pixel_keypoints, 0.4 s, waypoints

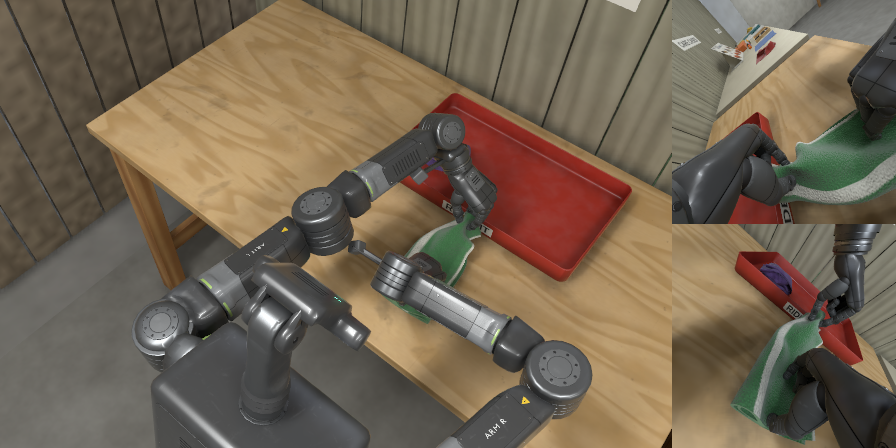R 158 133 1331, 0 59 81, 64 -62 46, 35, tips 14 12 125, 14 82 125, 6 44 74, -10 40 66, -21 39 60. L 276 -2 1368, 0 59 80, -78 -51 37, 3, tips 15 -32 124, 16 -55 125, 7 -45 63, -10 -43 56, -22 -42 51. Base. Camera 1968, 0 -60 -80

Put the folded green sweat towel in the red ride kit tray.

R582549504570607506582588501t501505500i501495501m500500500r500500500l500500499 L639442501625494500632501501t504470488i506529485m500500500r500500500l500500500 B500500500
